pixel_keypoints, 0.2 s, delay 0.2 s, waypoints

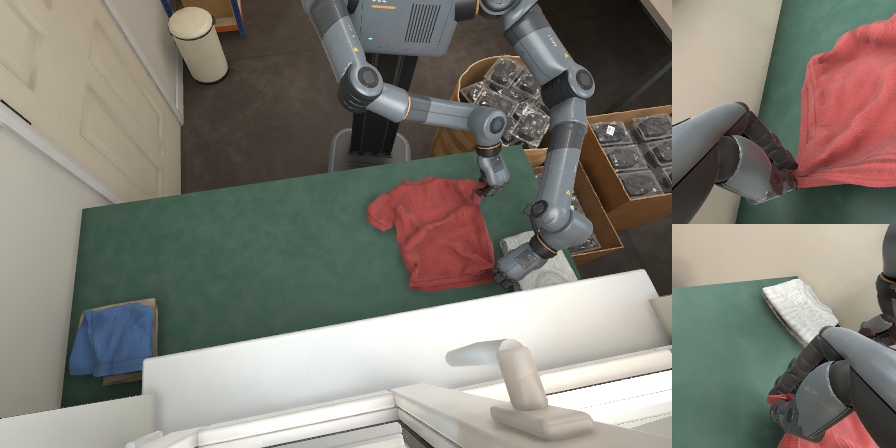R 454 -112 1040, -3 39 92, 48 81 -33, 0, tips 15 33 122, 23 46 123, 6 47 125, -13 48 121. L 443 135 944, 0 45 89, 81 -52 26, 0, tips 15 -38 124, 24 -51 125, 6 -47 125, -13 -48 121. Base. Camera 974, 1 -38 -93

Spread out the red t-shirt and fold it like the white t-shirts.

R662412492641440493645447493t506531486i499481490m500489494r500500501 L676549493658570494653576494t507461479i498524488m500512493r500500500 B500500499
